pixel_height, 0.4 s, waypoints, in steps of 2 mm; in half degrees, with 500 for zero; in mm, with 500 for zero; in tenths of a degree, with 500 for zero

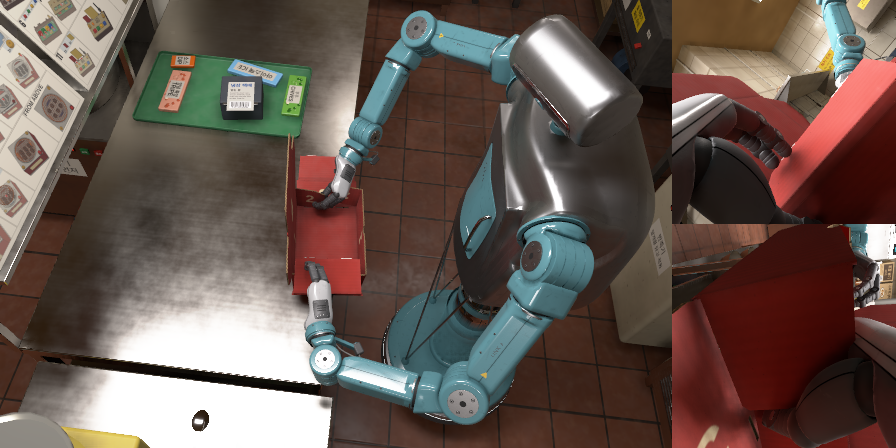R 12 1237 865, -64 75 -13, 0 -17 -99, 0, tips 14 41 123, 22 53 125, 4 55 125. L -2 1181 597, -25 65 72, 1 75 -67, 60, tips 15 -9 124, 21 -84 125, 4 -84 125. Base. Camera 2115, 4 84 54, 100 -4 0

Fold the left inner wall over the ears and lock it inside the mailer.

R319203437500500500500t503514495i499488495m500496498 L311268468463500500499t500500500i500500500m500500500 B500500500
